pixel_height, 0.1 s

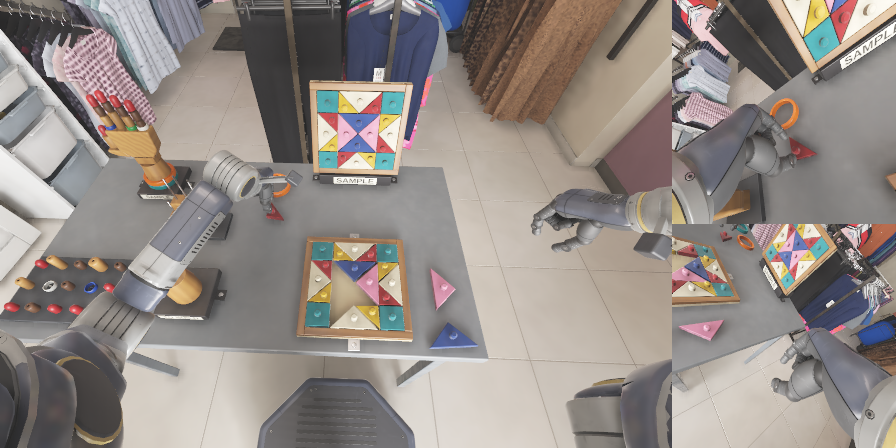R 401 466 294, 0 100 0, -54 0 84, 15, tips 15 26 124, 15 68 125, 7 44 75, -10 40 66, -21 39 60. L -167 566 464, 0 100 -1, 3 -1 -100, 14, tips 15 -27 124, 15 -68 125, 6 -43 74, -10 -40 66, -21 -39 59. Base. Head 2 55. Camera 617, 0 82 57, 100 0 0

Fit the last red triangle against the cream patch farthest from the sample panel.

R547237152500500500501t500500500i500500500m500500500l500500500 L269202050501500500501i500499500m500500499r500500500l500500500 B500500500
